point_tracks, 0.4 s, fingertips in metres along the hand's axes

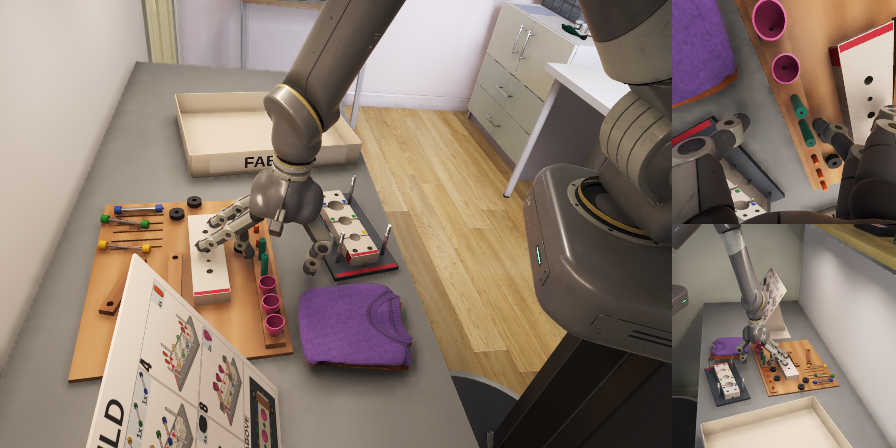R -101 55 793, -20 76 62, -97 -25 0, 86, tips 0 -59 176, 30 122 159, 0 50 178, -30 125 157. Camera 588, 14 -77 -62
0: (285.6, 199.9, 0.719)
1: (306.3, 262.3, 0.793)
2: (246.8, 247.0, 0.793)
3 thumb: (0.000, -0.059, 0.176)
4 index: (0.030, 0.122, 0.159)
5 middle: (0.000, 0.050, 0.178)
6 ring: (-0.030, 0.125, 0.157)

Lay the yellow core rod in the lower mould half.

0: (283.4, 196.2, 0.713)
1: (307.4, 260.1, 0.788)
2: (241.8, 243.2, 0.787)
3 thumb: (0.000, -0.061, 0.176)
4 index: (0.030, 0.125, 0.157)
5 middle: (0.000, 0.059, 0.178)
